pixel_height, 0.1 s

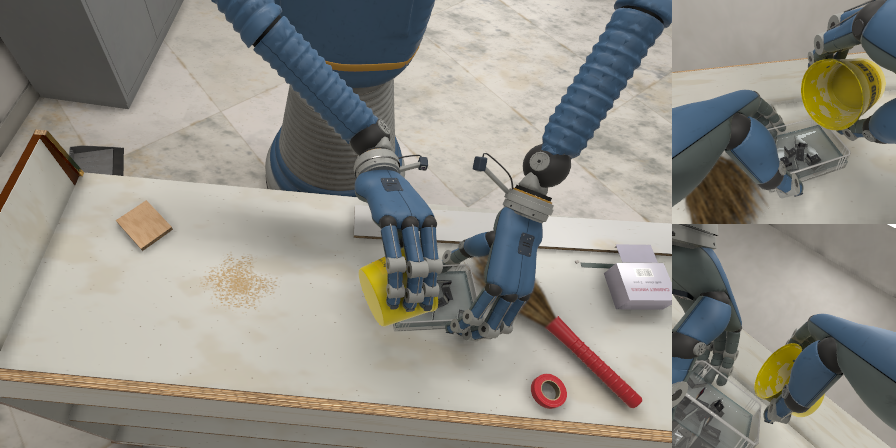R 167 788 344, 4 61 -79, 19 -78 -59, 116, tips 26 -4 199, 36 138 200, 7 137 199, -22 136 194. L 282 897 373, -45 89 -10, -5 9 99, 115, tips 26 -1 199, 37 -141 200, 7 -141 200, -22 -140 193. Camera 936, 4 86 52, 100 -5 0

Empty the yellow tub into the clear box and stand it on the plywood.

R391280154507505480485t499520503i500485500m500492499r500496500 L451295039500500500485t501476501i500513500m500506499r500504500
